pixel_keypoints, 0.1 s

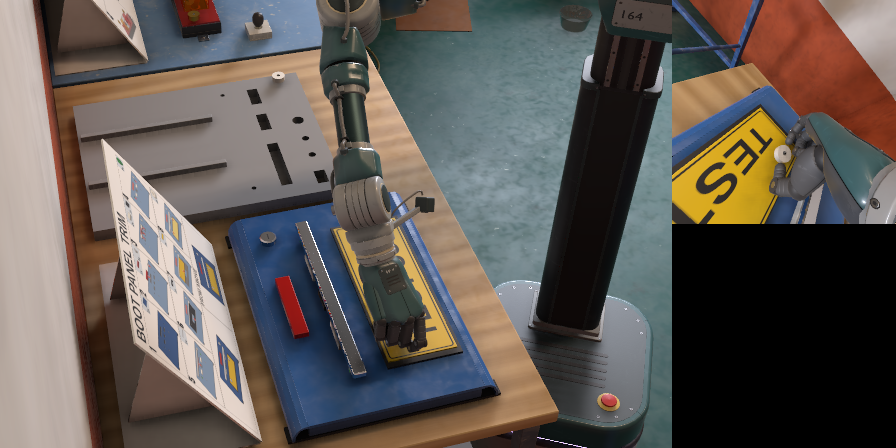R 95 172 1609, -4 74 67, 50 60 -63, 19, tips 17 23 107, 17 71 108, 6 44 74, -10 41 66, -21 39 60. Base. Camera 1271, 1 -73 -68

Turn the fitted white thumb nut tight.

R567585501551656499573679501t500499500i501500500m500500500r500500500l500500499 B500500500
